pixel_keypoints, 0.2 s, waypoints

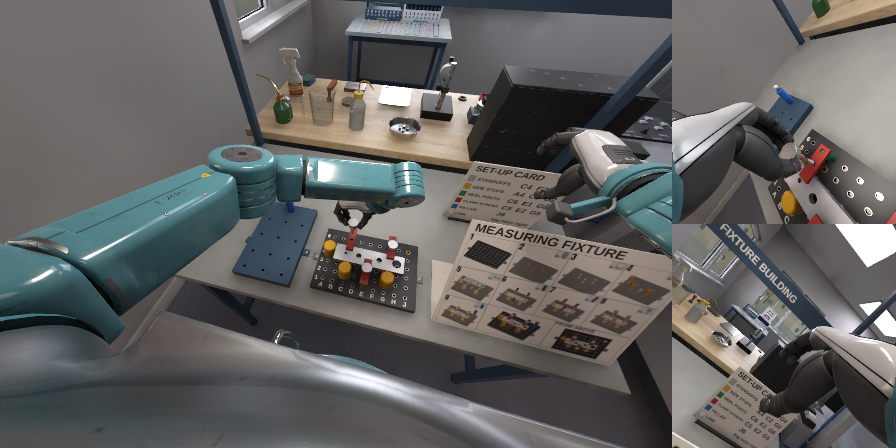R 378 -95 412, 14 6 99, 20 -98 3, 65, tips 15 6 125, 24 87 125, 7 87 126. L 47 -5 623, 1 60 80, 88 38 -30, 23, tips 15 -26 125, 24 -65 125, 7 -64 126. Base. Head 14 53. Camera 659, 0 -60 -80

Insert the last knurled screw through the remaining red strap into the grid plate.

R778381499703457499711384500t500500500i500500500m500500500 L519451508521500510512494503t501492498i500503499m500505498 B500500500
